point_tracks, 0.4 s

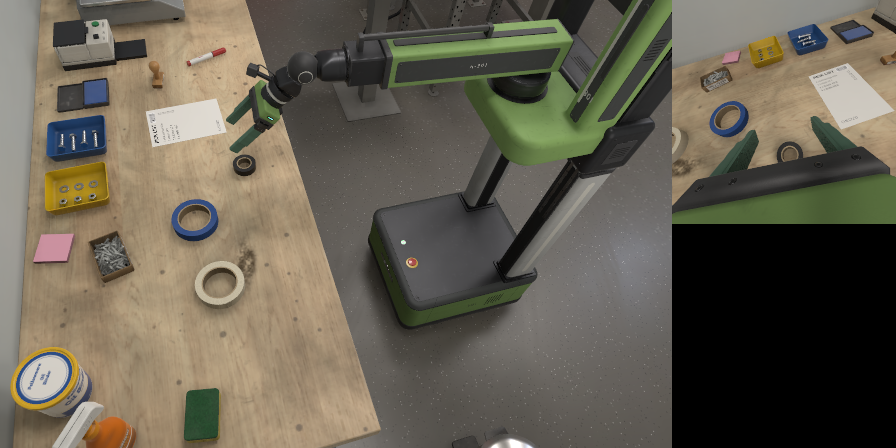R -260 -232 1256, -72 50 49, -20 -82 53, 90. Camera 1058, 6 -55 -83
0: (263.7, 103.4, 1.197)
1: (235.3, 148.2, 1.226)
2: (231.3, 117.1, 1.285)

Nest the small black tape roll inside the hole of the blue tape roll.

0: (264.8, 117.8, 1.237)
1: (237.4, 160.9, 1.266)
2: (233.4, 130.2, 1.325)
